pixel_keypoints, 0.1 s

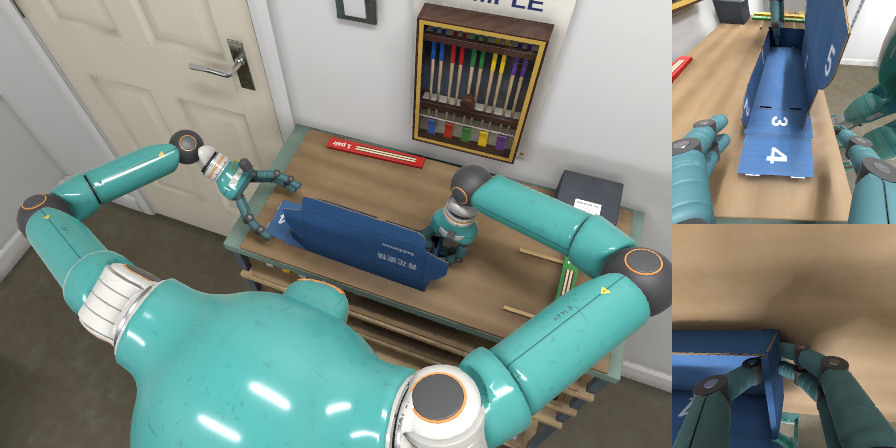R 219 66 1100, -6 56 83, 91 36 -18, 0, tips 0 -18 144, 12 -1 144, -12 -1 144. L -124 -33 1159, 80 55 24, -39 79 -48, 121, tips 0 70 146, 12 -69 147, -12 -68 146. Base. Camera 1855, -9 -55 -83

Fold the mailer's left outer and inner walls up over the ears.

R618497500600544500607547501t500523488i500489495m500485492 L397428498429510499457440498t500496500i500504500m500505501 B500500500
